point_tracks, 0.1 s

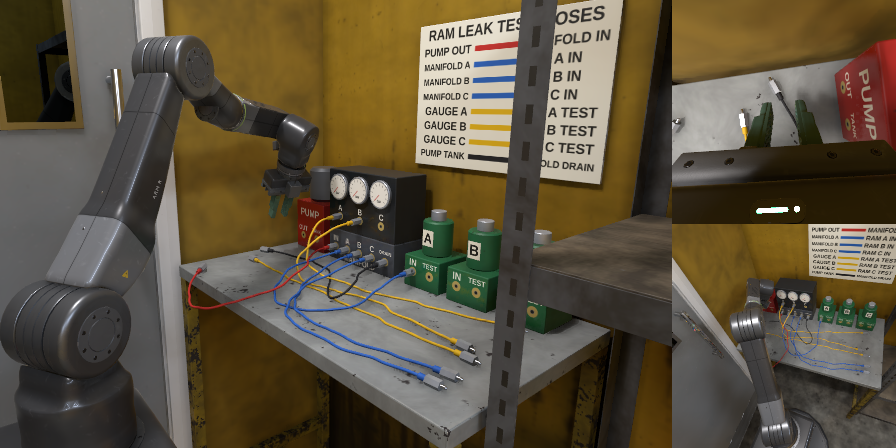R -147 -32 1268, -28 77 58, 81 -13 57, 25. Base. Camera 376, 0 -97 -23
0: (288.2, 171.8, 1.199)
1: (269.9, 211.6, 1.255)
2: (285.3, 209.6, 1.281)
base: (0.000, 0.000, 0.000)

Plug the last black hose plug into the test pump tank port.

0: (288.6, 181.3, 1.216)
1: (268.2, 220.9, 1.264)
2: (281.9, 218.3, 1.295)
